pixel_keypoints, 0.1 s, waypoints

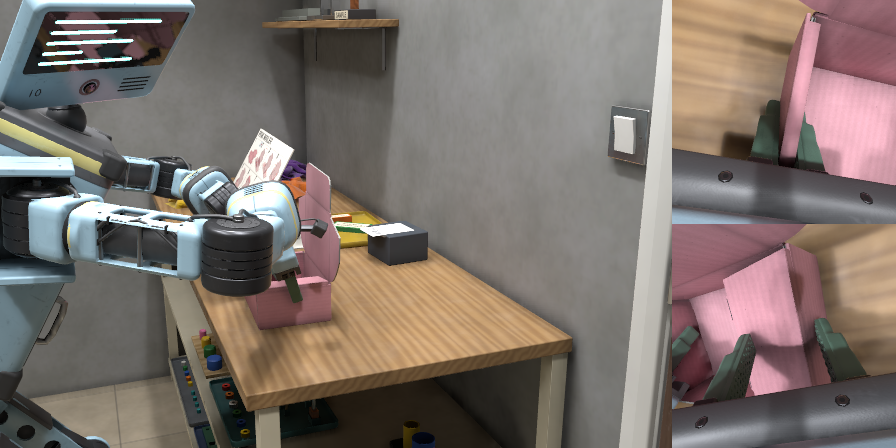R -85 120 1425, 20 73 65, 27 60 -76, 56. L -128 116 1632, 52 77 36, 27 25 -93, 9. Base. Camera 572, -2 -96 -27

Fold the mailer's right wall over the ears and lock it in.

R433522516452580504460607502 L413515500444578502441574498 B500500500
